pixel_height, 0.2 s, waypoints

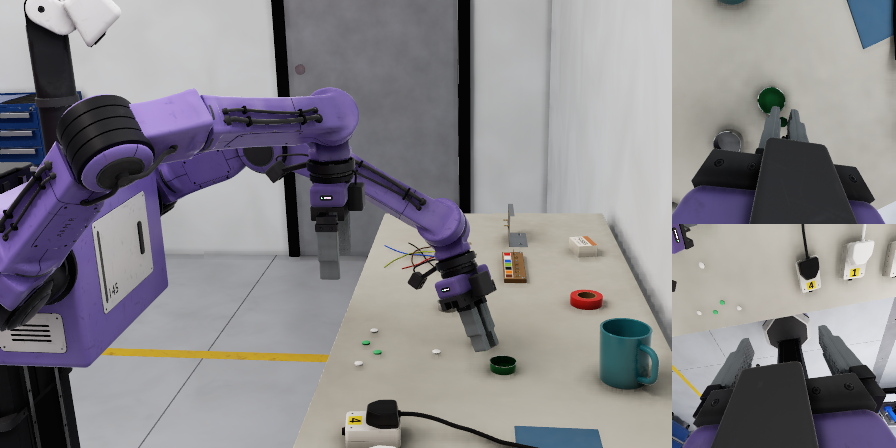R -20 400 1143, 0 100 0, -17 0 -99, 94. L 222 598 1251, 29 91 -29, -70 0 -71, 14. Camera 651, -1 29 96, 100 5 0

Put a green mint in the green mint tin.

R335258252 L503342050500500499496
